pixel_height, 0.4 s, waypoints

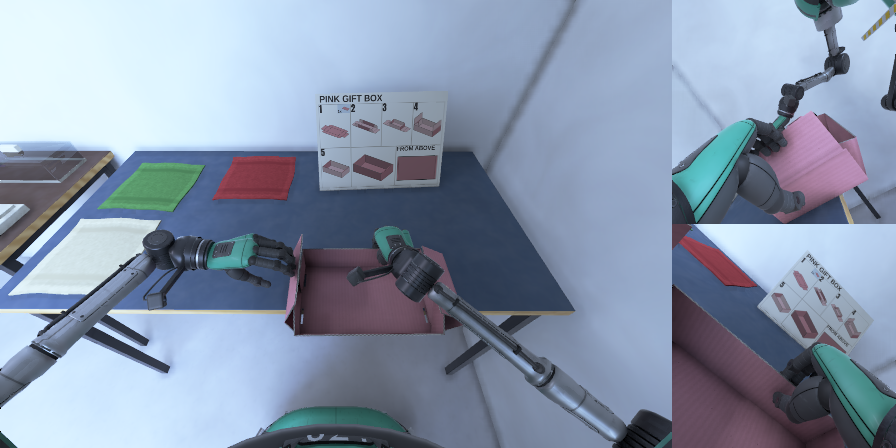R 109 521 371, 0 95 31, -12 -31 94, 0, tips 15 37 123, 22 51 124, 4 50 124, -13 49 122, -27 52 109. L -124 468 273, 67 74 0, -74 67 0, 66, tips 15 -6 125, 21 -87 125, 4 -87 125, -13 -87 122, -27 -90 109. Base. Head 0 44. Camera 576, 0 74 67, 100 0 0

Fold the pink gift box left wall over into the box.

R378253052500501500500t500516494i499492497m500496498r501497498l502498499 L286277107500500498501t500500500i499499501m500500501r500500500l500500500 B500500500 E501500
